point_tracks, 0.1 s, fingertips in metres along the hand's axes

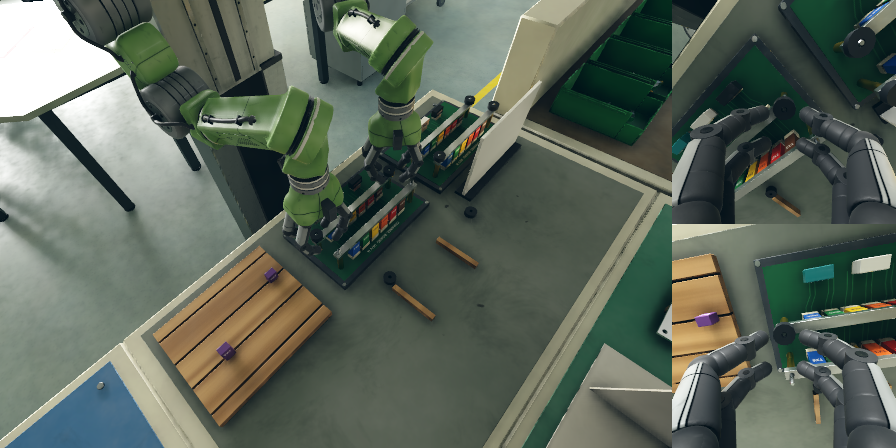R -29 20 651, 7 57 82, 78 -54 31, 30, tips 19 -23 146, 18 23 147, -18 21 146, -18 -21 146. L 112 -109 729, 7 57 82, 100 -7 -4, 29, tips 18 23 147, 18 -23 147, -18 -21 147, -18 21 146. Base. Camera 1492, -7 -57 -82
0: (311.3, 192.2, 0.553)
1: (308.4, 241.6, 0.644)
2: (330.1, 226.7, 0.659)
3 thumb: (0.019, -0.023, 0.146)
4 index: (0.018, 0.023, 0.147)
5 middle: (-0.018, 0.021, 0.146)
6 ring: (-0.018, -0.021, 0.146)
10: (393.5, 123.0, 0.631)
11: (401.9, 168.9, 0.728)
12: (377.7, 170.8, 0.730)
13 thumb: (0.018, 0.023, 0.147)
14 index: (0.018, -0.023, 0.147)
15 middle: (-0.018, -0.021, 0.147)
16 ring: (-0.018, 0.021, 0.146)
base: (0.000, 0.000, 0.000)

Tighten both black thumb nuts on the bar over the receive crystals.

0: (314.5, 188.0, 0.556)
1: (316.6, 241.4, 0.642)
2: (327.2, 219.9, 0.667)
5 middle: (-0.018, 0.022, 0.146)
6 ring: (-0.018, -0.022, 0.146)
10: (398.6, 121.5, 0.632)
11: (403.8, 163.2, 0.736)
12: (384.3, 173.6, 0.724)
15 middle: (-0.018, -0.022, 0.147)
16 ring: (-0.018, 0.023, 0.146)
